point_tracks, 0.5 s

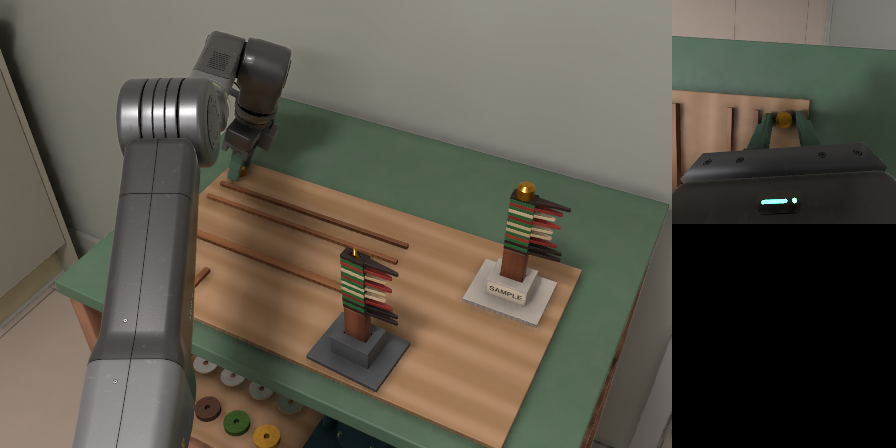R -171 -102 1352, -28 64 72, 35 -63 69, 34. Base. Camera 1655, -4 -75 -66
0: (252.2, 115.5, 1.266)
1: (232.0, 174.5, 1.333)
2: (245.2, 157.0, 1.371)
base: (0.000, 0.000, 0.000)

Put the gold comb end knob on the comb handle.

0: (252.2, 115.3, 1.266)
1: (236.3, 168.8, 1.345)
2: (241.2, 162.3, 1.359)
